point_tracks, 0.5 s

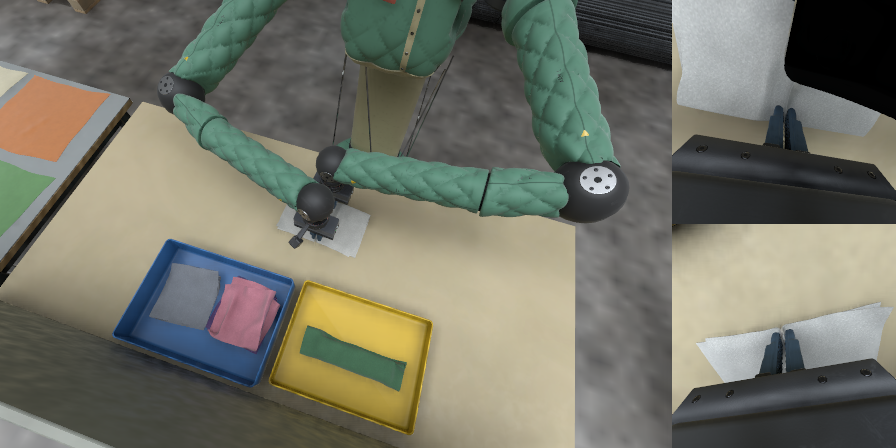R -55 34 890, -4 40 92, -93 -35 12, 6. L -13 -62 934, -4 40 92, -93 -36 12, 5. Base. Camera 847, 4 -39 -92
0: (315.3, 217.5, 0.780)
1: (320.5, 236.3, 0.888)
2: (312.1, 233.1, 0.891)
10: (331.8, 182.2, 0.824)
11: (326.9, 201.3, 0.935)
12: (334.4, 204.1, 0.932)
base: (0.000, 0.000, 0.000)

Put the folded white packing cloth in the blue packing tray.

0: (315.1, 214.4, 0.762)
1: (320.4, 233.9, 0.871)
2: (311.7, 230.6, 0.874)
10: (331.8, 178.1, 0.804)
11: (327.7, 198.3, 0.915)
12: (333.9, 200.6, 0.913)
